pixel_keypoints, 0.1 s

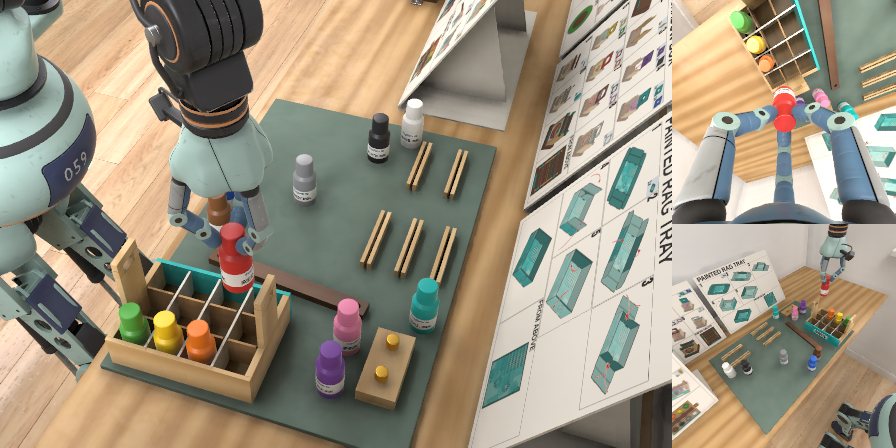R -108 9 779, -1 69 72, 96 -18 19, 20, tips 0 -17 146, 16 9 146, -16 10 146. Base. Camera 821, 2 -70 -72

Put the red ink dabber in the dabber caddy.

R375441521375570519399562516t500511495i486492493m512493494 B500500500
